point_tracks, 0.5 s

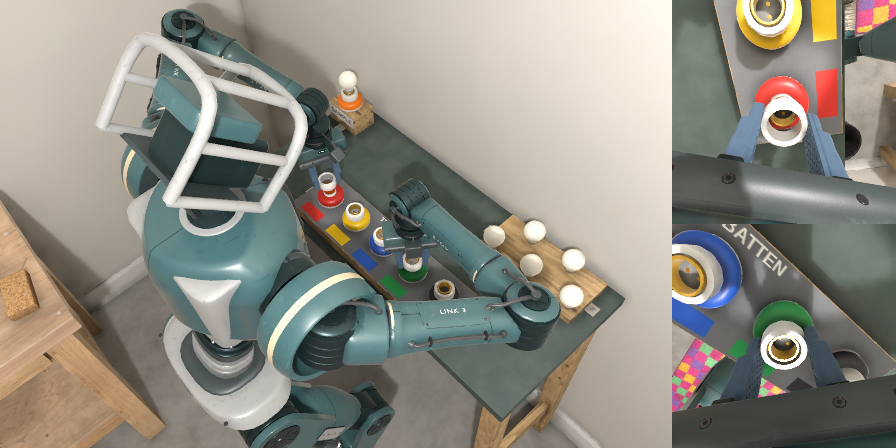R 159 76 1313, 12 58 81, 99 -11 -7, 40. L -20 -99 1438, 15 67 72, -94 33 -10, 39. Base. Camera 1195, -11 -58 -81
0: (410.0, 226.3, 1.216)
1: (397.0, 260.9, 1.315)
2: (425.7, 257.9, 1.311)
10: (316.8, 139.1, 1.351)
11: (313.9, 183.7, 1.435)
12: (338.2, 175.4, 1.441)
base: (0.000, 0.000, 0.000)

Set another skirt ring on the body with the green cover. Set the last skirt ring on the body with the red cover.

0: (410.1, 226.3, 1.216)
1: (399.4, 260.7, 1.315)
2: (423.4, 258.1, 1.312)
10: (318.1, 143.0, 1.358)
11: (316.7, 186.6, 1.442)
12: (337.7, 179.4, 1.447)
